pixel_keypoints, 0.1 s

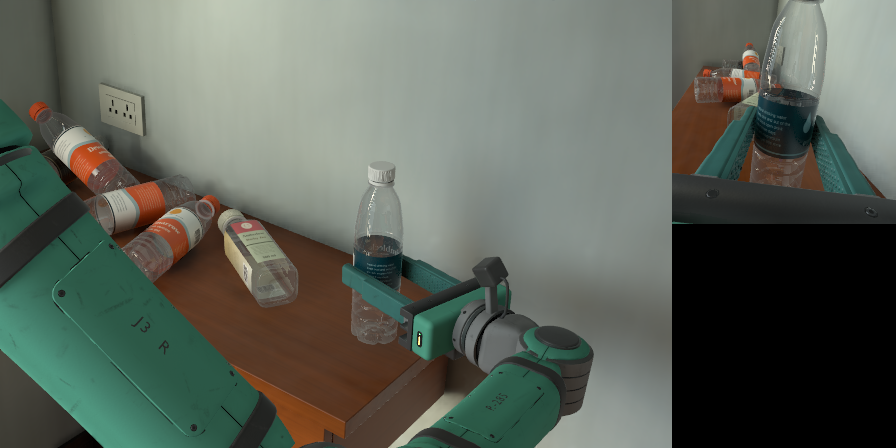R 46 54 1063, -62 -34 71, 79 -25 57, 58. Camera 614, 5 -89 -45

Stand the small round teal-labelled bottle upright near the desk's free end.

R605624500499585489572546510
